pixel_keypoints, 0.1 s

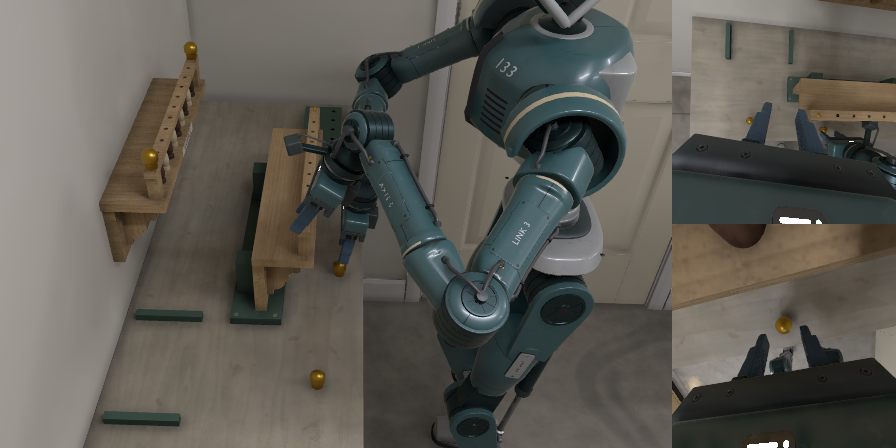R 17 52 1531, -20 75 63, 2 -64 77, 44. L -57 -11 1224, -50 60 63, 20 -63 75, 34. Base. Camera 1094, 2 -77 -64

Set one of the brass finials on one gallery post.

R519472502506555502507524502 L501419500468474500461504500 B500500500
